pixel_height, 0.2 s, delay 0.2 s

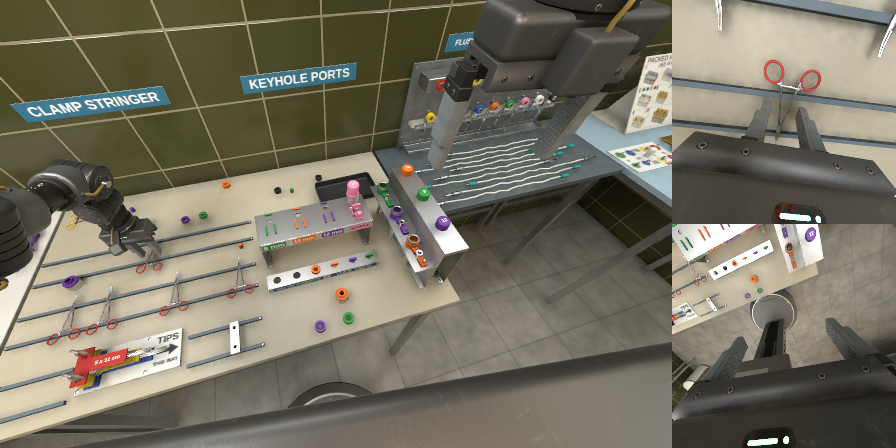R 164 169 228, 0 100 0, 99 0 14, 110. L -550 662 410, 0 100 0, -98 0 -18, 35. Base. Camera 691, 0 79 61, 100 0 0

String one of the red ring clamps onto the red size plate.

R493149523 L150252021501500501500 B500500500
